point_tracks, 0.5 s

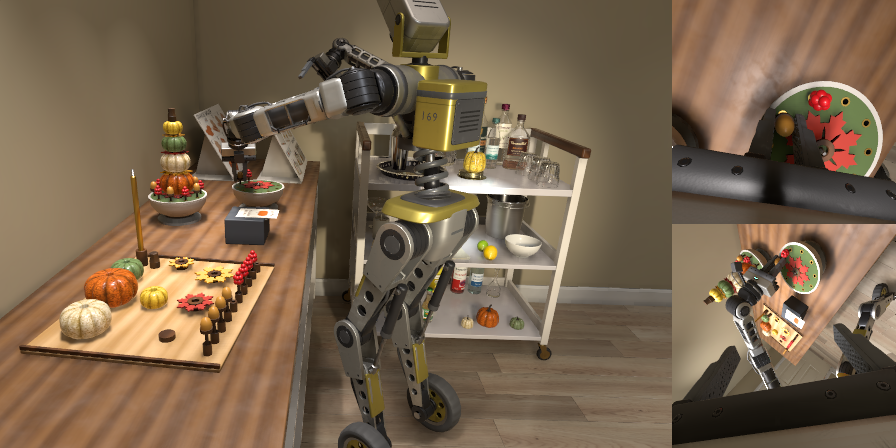R -81 -481 1695, -47 80 -37, 62 60 51, 110. L -327 -160 1633, -7 81 58, 98 -6 20, 21. Base. Camera 520, 4 -94 -34
0: (328.3, 64.1, 1.738)
1: (300.1, 73.4, 1.662)
2: (323.8, 100.5, 1.728)
10: (237.3, 144.3, 1.564)
11: (245.1, 176.0, 1.638)
12: (233.0, 176.5, 1.629)
base: (0.000, 0.000, 0.000)

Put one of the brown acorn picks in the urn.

0: (328.3, 64.1, 1.739)
1: (300.1, 73.4, 1.662)
2: (323.8, 100.6, 1.728)
10: (237.3, 142.9, 1.573)
11: (244.4, 175.7, 1.640)
12: (233.2, 176.0, 1.632)
